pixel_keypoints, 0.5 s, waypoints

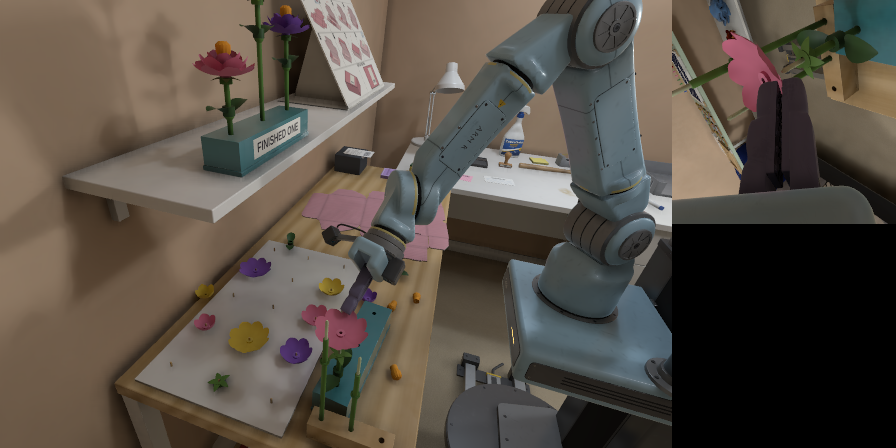R 21 121 528, -50 84 -19, 22 34 92, 1. Base. Camera 535, 6 -87 -50

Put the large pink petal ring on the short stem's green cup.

R551528513512628517514630509
